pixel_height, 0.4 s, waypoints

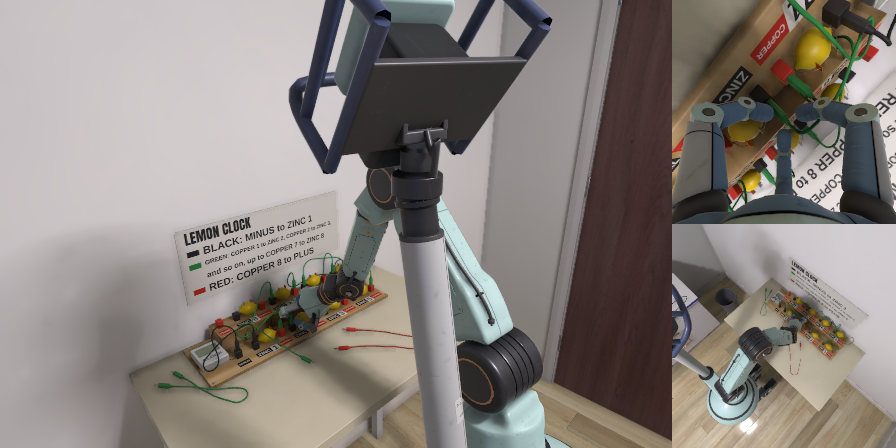R -160 637 998, -71 62 34, -55 -79 27, 28, tips 0 -22 132, 19 11 132, -19 11 133. Base. Camera 697, -1 34 94, 100 4 0

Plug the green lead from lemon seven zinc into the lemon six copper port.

R305307105483500506501i501500500m499500500
